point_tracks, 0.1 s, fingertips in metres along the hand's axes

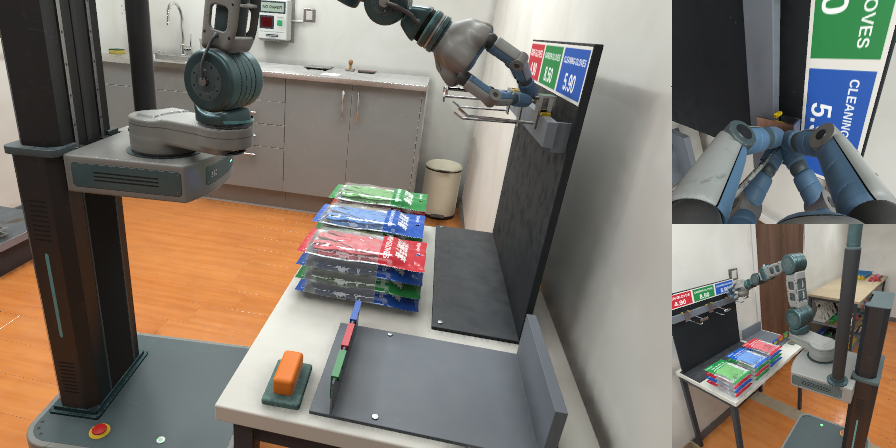R 301 -210 766, 83 55 2, 22 -30 -93, 0, tips 0 -12 157, 7 0 156, 0 6 156, -11 0 158. Base. Camera 489, 7 -92 -38
0: (461.3, 49.6, 0.763)
1: (519.6, 95.1, 0.775)
2: (527.0, 88.2, 0.756)
3 thumb: (0.000, -0.012, 0.157)
4 index: (0.007, 0.000, 0.156)
5 middle: (0.000, 0.006, 0.156)
6 ring: (-0.011, 0.000, 0.158)
base: (0.000, 0.000, 0.000)

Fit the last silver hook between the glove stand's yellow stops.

0: (460.3, 55.0, 0.767)
1: (518.4, 100.1, 0.779)
2: (525.7, 93.3, 0.760)
3 thumb: (0.000, 0.004, 0.149)
4 index: (-0.010, 0.000, 0.145)
5 middle: (0.000, -0.012, 0.144)
6 ring: (0.012, 0.000, 0.143)
